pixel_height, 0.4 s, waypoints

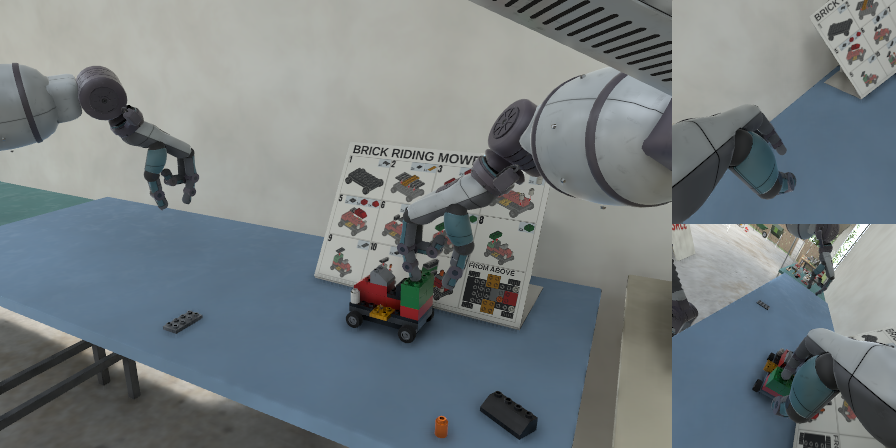R 147 331 743, -2 100 1, -85 -2 53, 19, tips 21 30 153, 22 85 155, 9 54 93. L -346 285 1048, -1 100 0, -64 -1 -77, 20, tips 21 -30 153, 23 -86 155, 9 -54 93. Base. Camera 447, 0 31 95, 100 1 0

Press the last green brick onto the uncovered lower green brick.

R431271118498500498502t500500500i499505501m500500500 L174196162500500500501t500500500i500500500m500500500 B500500500
